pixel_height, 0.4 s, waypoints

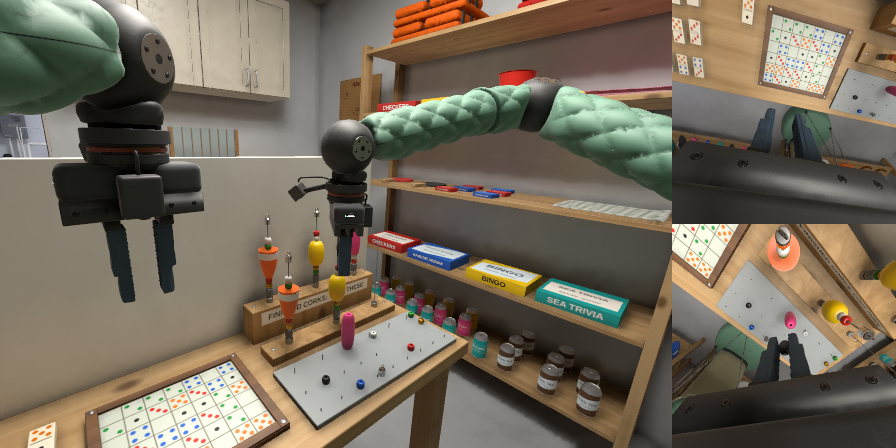R 19 215 534, 0 100 0, -9 0 100, 13. L -189 144 300, 0 100 0, 77 0 63, 24. Camera 401, 1 25 97, 100 -3 0

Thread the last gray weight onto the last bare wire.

R354243214500536500487 L146282257500500500500
